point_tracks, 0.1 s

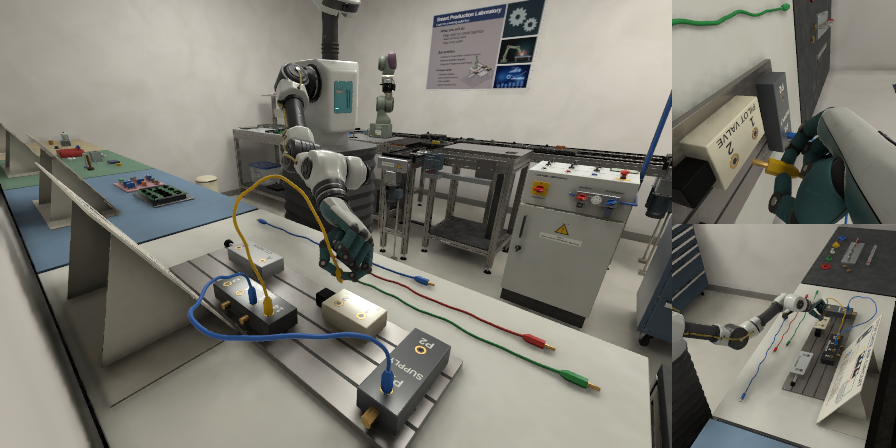R 2 94 522, -35 89 -28, 86 20 -46, 0, tips 17 36 106, 19 56 108, 7 45 63, -11 43 56, -22 42 51. Base. Camera 385, 0 -92 -38
0: (359.8, 215.6, 0.556)
1: (331.1, 277.1, 0.527)
2: (341.4, 280.4, 0.518)
3: (0.017, 0.036, 0.106)
4: (0.019, 0.056, 0.108)
5: (0.007, 0.045, 0.063)
6: (-0.011, 0.043, 0.056)
7: (-0.022, 0.042, 0.051)
base: (0.000, 0.000, 0.000)

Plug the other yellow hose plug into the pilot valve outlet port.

0: (360.1, 215.6, 0.557)
1: (331.2, 276.9, 0.528)
2: (341.7, 280.3, 0.518)
3: (0.022, 0.061, 0.088)
4: (0.024, 0.033, 0.090)
5: (0.007, 0.045, 0.062)
7: (-0.021, 0.041, 0.052)
